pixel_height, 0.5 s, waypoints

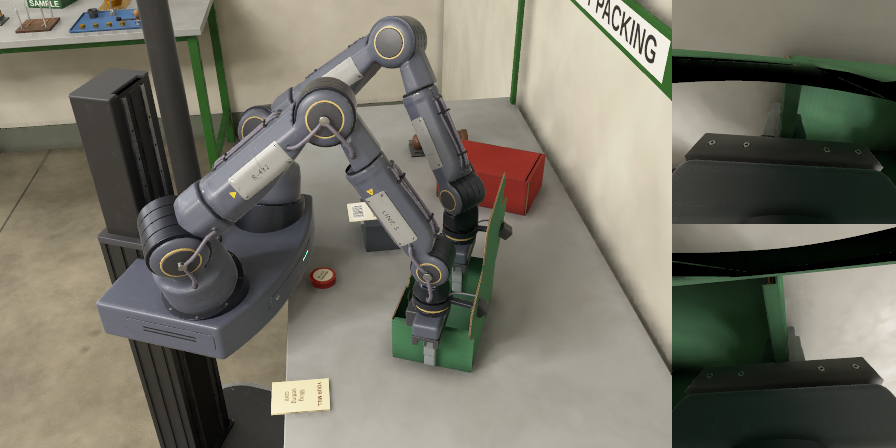R 122 965 968, 0 100 0, -33 0 -94, 9. L 201 963 1173, 1 100 0, -33 1 -94, 9. Base. Camera 986, -3 56 83, 100 6 0

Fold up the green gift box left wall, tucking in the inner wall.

R432355021500501500515 L456283020500500501515 B500500500
